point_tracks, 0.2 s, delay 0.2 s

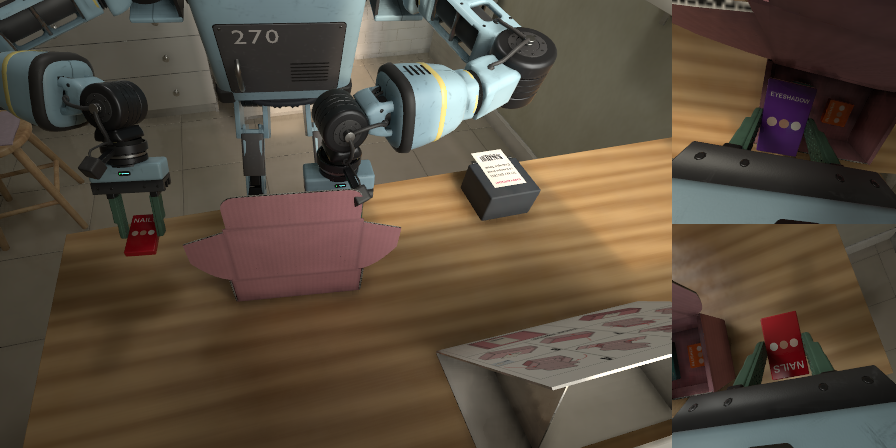R -336 9 707, 1 92 39, -99 7 -11, 49. L 2 -2 737, -2 71 70, -99 8 -11, 57. Base. Camera 683, 3 -64 -77
0: (126.6, 160.4, 0.660)
1: (162.3, 226.8, 0.711)
2: (120.6, 229.5, 0.703)
10: (337.5, 168.6, 0.652)
11: (314.7, 223.6, 0.732)
12: (357.0, 220.2, 0.741)
base: (0.000, 0.000, 0.000)

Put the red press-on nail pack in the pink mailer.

0: (126.6, 160.3, 0.660)
1: (160.5, 226.9, 0.710)
2: (122.5, 229.3, 0.703)
10: (318.8, 200.6, 0.702)
11: (300.6, 248.8, 0.782)
12: (337.4, 245.7, 0.790)
